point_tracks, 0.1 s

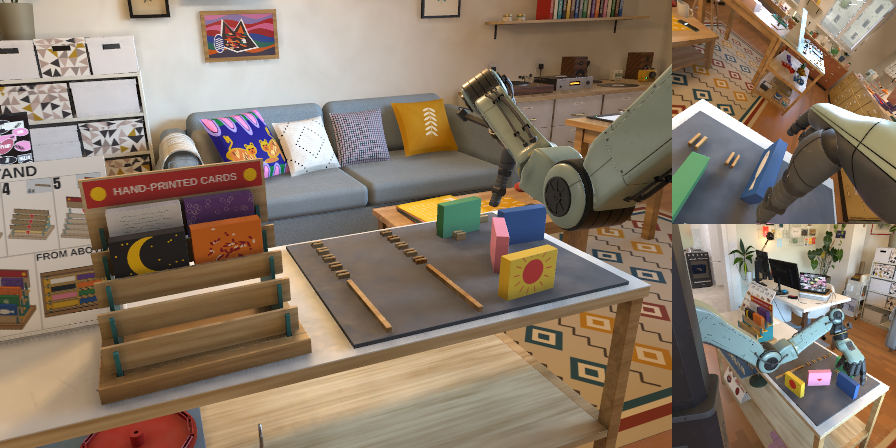R 406 -60 1135, 4 94 35, 96 -13 24, 83, tips 19 -13 147, 20 125 148, 8 52 89, -13 48 79. Base. Camera 469, -4 -94 -35
0: (527.7, 140.1, 1.094)
1: (501.7, 197.9, 1.123)
2: (543.3, 192.4, 1.148)
3: (0.019, -0.013, 0.147)
4: (0.020, 0.125, 0.148)
5: (0.008, 0.052, 0.089)
6: (-0.013, 0.048, 0.079)
base: (0.000, 0.000, 0.000)

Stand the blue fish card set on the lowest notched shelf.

0: (527.1, 149.3, 1.100)
1: (501.3, 206.5, 1.129)
2: (542.7, 200.9, 1.154)
3: (0.020, -0.013, 0.148)
4: (0.019, 0.124, 0.149)
base: (0.000, 0.000, -0.001)
